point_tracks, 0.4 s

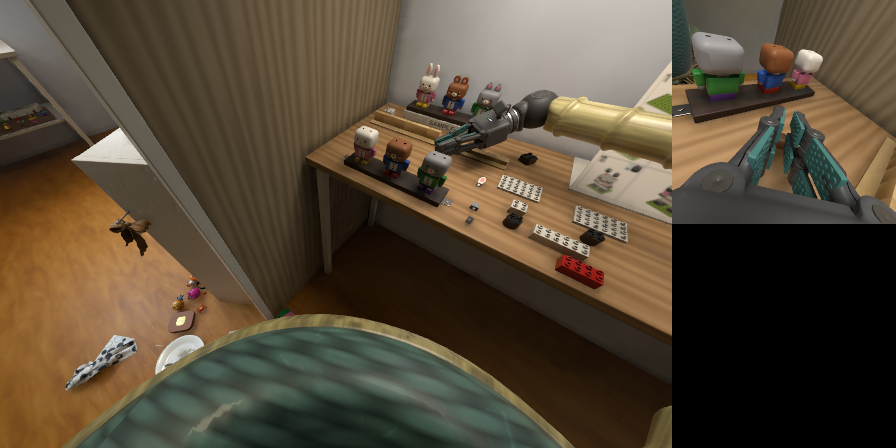R 296 -212 619, -92 33 22, -13 -78 61, 11. Base. Head 15 50. Camera 1157, 0 -64 -77
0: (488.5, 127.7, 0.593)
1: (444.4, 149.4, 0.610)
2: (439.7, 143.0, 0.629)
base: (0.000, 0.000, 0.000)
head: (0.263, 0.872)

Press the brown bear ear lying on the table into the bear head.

0: (491.3, 102.5, 0.533)
1: (443.6, 136.4, 0.577)
2: (439.7, 130.3, 0.582)
base: (0.000, 0.000, 0.001)
